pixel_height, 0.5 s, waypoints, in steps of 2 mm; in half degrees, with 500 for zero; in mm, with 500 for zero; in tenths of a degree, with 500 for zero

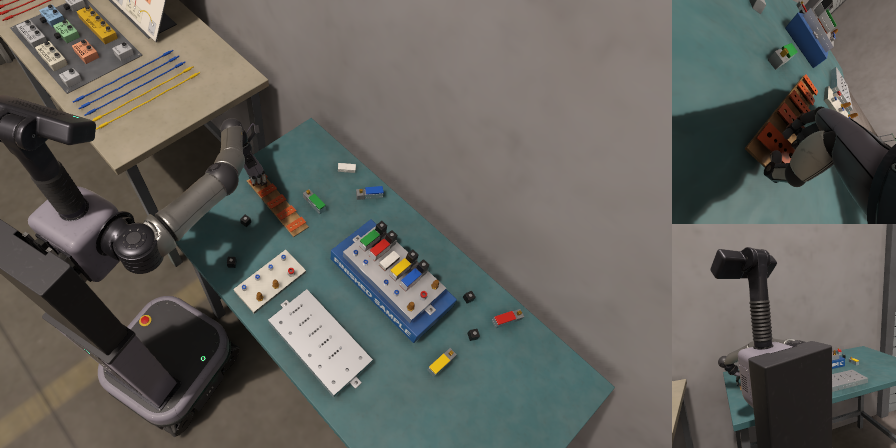R -209 1460 1032, 0 100 0, 62 0 -79, 12, tips 14 21 91, 15 55 92, 5 36 58, -8 34 51. Base. Camera 2323, 3 86 51, 100 -4 0

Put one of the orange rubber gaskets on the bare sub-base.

R263198450500499500488t500503498i500495498m500500496r500500497 B500500500
